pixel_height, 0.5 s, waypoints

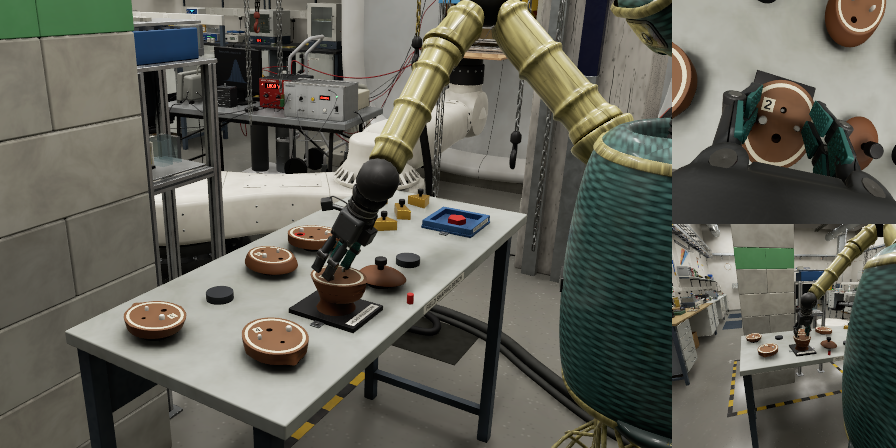R -2 570 1322, -38 89 24, 54 0 84, 63. Base. Camera 686, 0 34 94, 100 -1 0

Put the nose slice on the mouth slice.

R327260123500499500509 B500500500
